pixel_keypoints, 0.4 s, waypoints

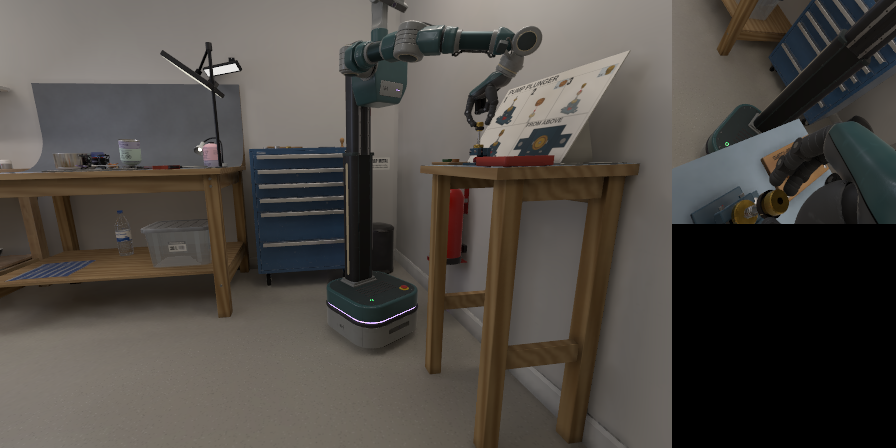R 439 -311 937, 3 98 20, -64 -13 76, 26, tips 15 27 124, 24 67 125, 6 67 125, -10 40 66, -21 39 59. Base. Camera 884, -2 -98 -20

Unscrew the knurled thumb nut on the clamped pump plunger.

R644283500644345491639347510t500499500i500500500m500500500r500500499l501500500 B500500500
